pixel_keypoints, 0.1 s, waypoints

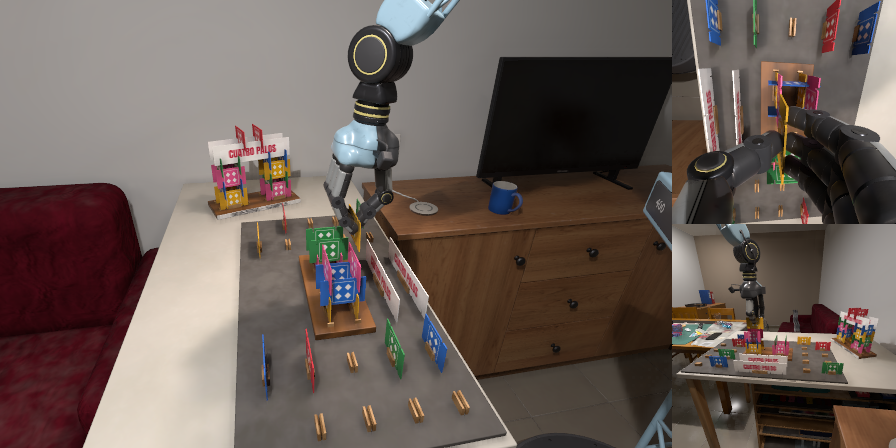R 34 -16 726, -13 89 44, -97 -3 -24, 0, tips 0 -12 176, 30 8 178, 0 8 178, -30 8 178. Base. Camera 552, 2 -88 -47

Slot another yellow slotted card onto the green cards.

R498383600495468595485467596t500510495i500493497m500494497r500494497 B500500500
